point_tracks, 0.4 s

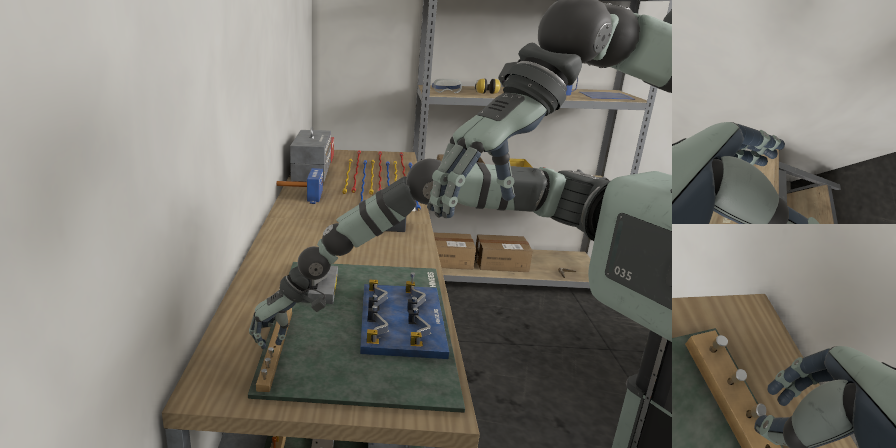R -142 256 1181, -2 93 37, -98 5 -18, 20, tips 12 23 105, 20 55 105, 5 56 105, -8 34 55. L 153 -29 604, -1 93 37, 90 -15 40, 81, tips 13 10 103, 18 -89 104, 3 -89 105, -11 -90 102. Base. Camera 1613, 2 -93 -38
0: (268.3, 291.6, 1.137)
1: (278.9, 339.4, 1.184)
2: (260.7, 341.0, 1.177)
3: (0.012, 0.023, 0.105)
4: (0.020, 0.055, 0.105)
5: (0.005, 0.056, 0.105)
6: (-0.008, 0.034, 0.055)
10: (485.1, 86.9, 0.559)
11: (507.6, 191.1, 0.624)
12: (435.0, 202.8, 0.584)
13: (0.013, 0.010, 0.103)
14: (0.018, -0.089, 0.104)
15: (0.003, -0.089, 0.105)
16: (-0.011, -0.090, 0.102)
base: (0.000, 0.000, 0.000)

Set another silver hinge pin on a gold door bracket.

0: (268.8, 296.0, 1.139)
1: (278.6, 343.4, 1.187)
2: (261.7, 344.9, 1.180)
3: (0.012, 0.026, 0.105)
4: (0.020, 0.053, 0.105)
5: (0.005, 0.055, 0.105)
10: (484.6, 87.1, 0.559)
11: (507.2, 191.4, 0.624)
12: (434.7, 203.1, 0.584)
